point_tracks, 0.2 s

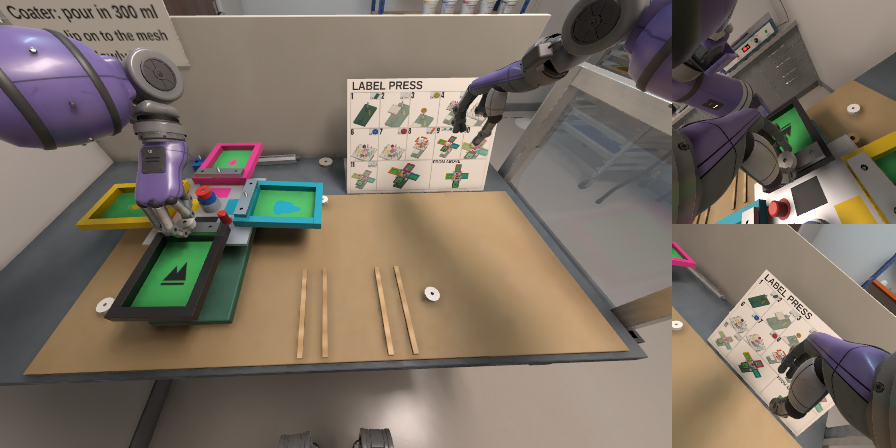R 281 -194 474, 0 65 76, -29 -73 62, 39, tips 15 20 124, 24 73 125, 6 74 125, -10 40 66. L -281 -6 415, 1 64 77, -8 -77 64, 22, tips 15 -29 124, 24 -66 125, 6 -66 125, -10 -44 55. Base. Head -3 50. Camera 465, 0 -65 -76
0: (499.7, 64.0, 0.382)
1: (477.4, 138.3, 0.455)
2: (459.0, 125.0, 0.492)
3: (0.015, 0.020, 0.124)
4: (0.024, 0.073, 0.125)
5: (0.006, 0.074, 0.125)
6: (-0.010, 0.040, 0.066)
10: (139.4, 165.3, 0.323)
11: (187.3, 211.3, 0.428)
12: (179.2, 228.4, 0.401)
13: (0.015, -0.029, 0.124)
14: (0.024, -0.066, 0.125)
15: (0.006, -0.066, 0.125)
16: (-0.010, -0.044, 0.055)
base: (0.000, 0.000, 0.000)
head: (-0.044, 0.868)

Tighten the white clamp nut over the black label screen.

0: (499.7, 64.1, 0.382)
1: (477.5, 138.5, 0.456)
2: (458.9, 125.1, 0.492)
3: (0.015, 0.019, 0.124)
10: (141.2, 164.3, 0.323)
11: (188.7, 213.9, 0.423)
12: (178.9, 225.0, 0.405)
13: (0.015, -0.033, 0.123)
14: (0.024, -0.063, 0.124)
15: (0.007, -0.064, 0.124)
16: (-0.010, -0.043, 0.056)
